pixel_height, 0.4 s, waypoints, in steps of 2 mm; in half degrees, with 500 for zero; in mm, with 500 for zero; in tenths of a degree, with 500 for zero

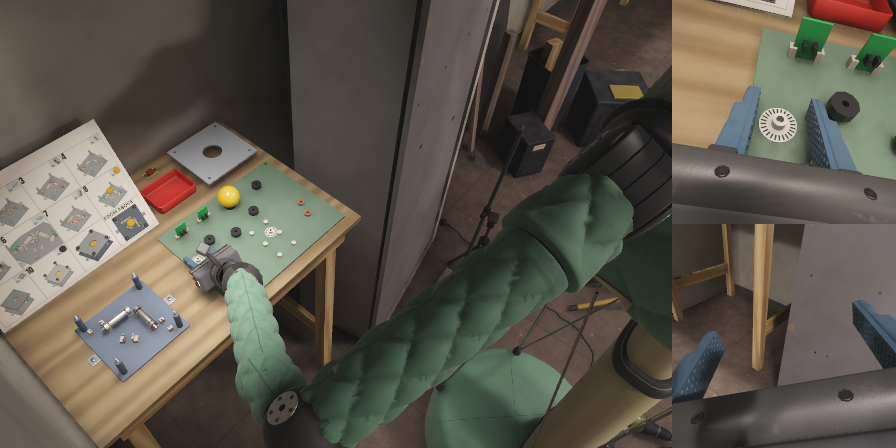R 548 1290 892, -98 14 17, 11 -34 93, 110. L -308 1100 778, -65 42 64, 70 0 71, 40. Base. Camera 1983, 2 78 63, 100 -3 0

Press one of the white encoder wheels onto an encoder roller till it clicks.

R514266346501499500500 L197255440500465500500 B500500499
